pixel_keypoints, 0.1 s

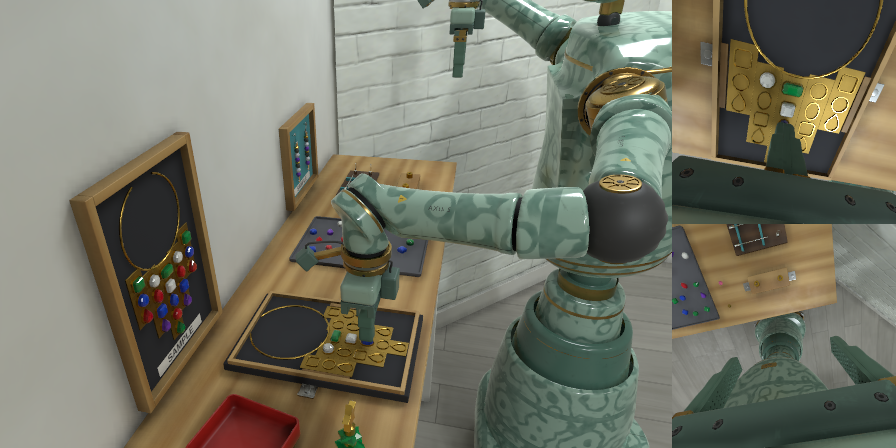R 272 -350 1126, 4 87 49, 25 -48 84, 110. L 47 162 770, 4 88 48, 27 -47 84, 0. Base. Camera 558, -4 -87 -49

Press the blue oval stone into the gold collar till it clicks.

R625176499619274499621253499 L528574510532662511528678507 B500500500
